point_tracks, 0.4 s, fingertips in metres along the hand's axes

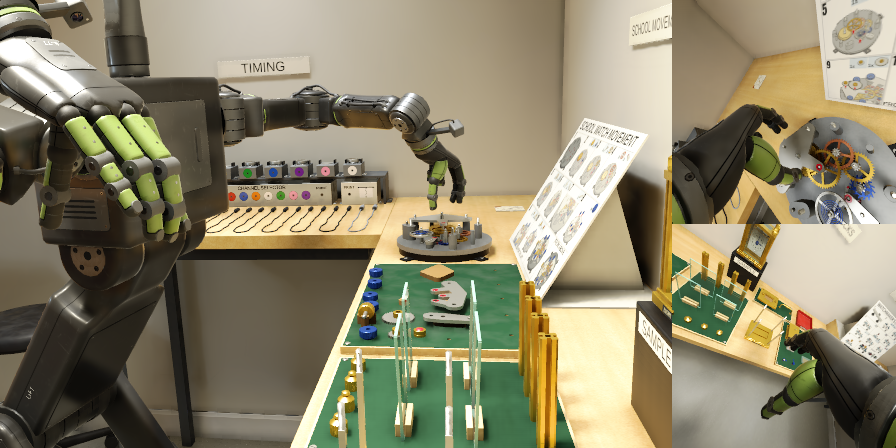R -173 -5 483, 5 98 22, 93 3 -36, 96, tips 15 -12 123, 21 106 124, 4 106 125, -13 107 122, -28 104 102. L 238 -51 1371, 3 97 25, -71 20 -68, 68, tips 15 -5 125, 24 -88 125, 6 -88 125, -10 -40 66, -21 -40 59. Base. Camera 344, -5 -98 -21
0: (88.2, 54.7, 0.457)
1: (50.9, 214.1, 0.503)
2: (172.7, 218.3, 0.462)
3 thumb: (0.015, -0.012, 0.123)
4 index: (0.021, 0.106, 0.124)
5 middle: (0.004, 0.106, 0.125)
6 ring: (-0.013, 0.107, 0.122)
7 little: (-0.028, 0.104, 0.102)
10: (444.8, 144.5, 1.341)
11: (432.1, 203.0, 1.341)
12: (455.8, 196.0, 1.401)
13 thumb: (0.015, -0.005, 0.125)
14 index: (0.024, -0.088, 0.125)
15 middle: (0.006, -0.088, 0.125)
16 ring: (-0.010, -0.040, 0.066)
17 little: (-0.021, -0.040, 0.059)
base: (0.000, 0.000, 0.000)

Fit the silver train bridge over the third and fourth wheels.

0: (88.5, 54.8, 0.456)
1: (51.1, 214.3, 0.503)
2: (173.1, 218.6, 0.462)
10: (445.5, 146.8, 1.270)
11: (433.0, 207.8, 1.278)
12: (457.6, 201.8, 1.321)
13 thumb: (0.015, -0.011, 0.125)
14 index: (0.024, -0.080, 0.125)
15 middle: (0.006, -0.080, 0.125)
17 little: (-0.022, -0.040, 0.058)
